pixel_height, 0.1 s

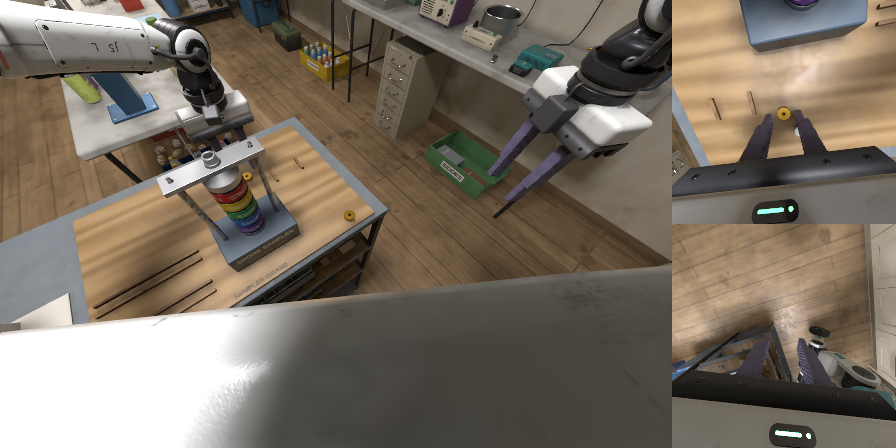R 317 323 275, 0 100 0, 18 0 -98, 50. L -240 425 412, 0 100 0, -82 0 -57, 42. Base. Head -6 60. Camera 484, 0 87 50, 100 0 0

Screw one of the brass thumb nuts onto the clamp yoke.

R505181162 L244171042 B500500500
